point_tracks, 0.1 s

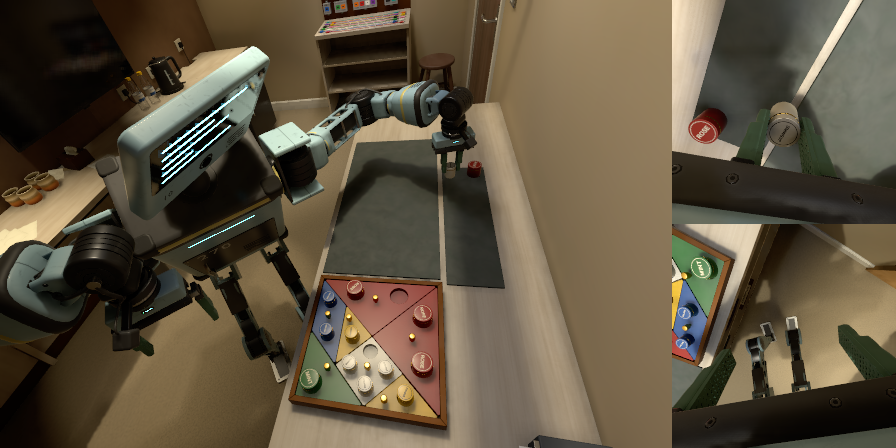R -278 190 583, 17 69 70, -86 45 -23, 110. L 358 -177 1016, 18 69 70, -98 16 9, 31. Base. Camera 767, -17 -69 -70
0: (140.1, 293.3, 0.498)
1: (214.3, 310.4, 0.598)
2: (143.8, 348.8, 0.567)
10: (452.4, 132.3, 0.932)
11: (441.4, 167.7, 1.019)
12: (457.9, 164.8, 1.014)
base: (0.000, 0.000, 0.000)

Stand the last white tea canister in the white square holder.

0: (140.2, 293.6, 0.498)
1: (214.4, 310.7, 0.598)
2: (143.9, 349.0, 0.568)
10: (446.7, 142.2, 0.902)
11: (437.2, 177.7, 0.988)
12: (451.1, 175.4, 0.984)
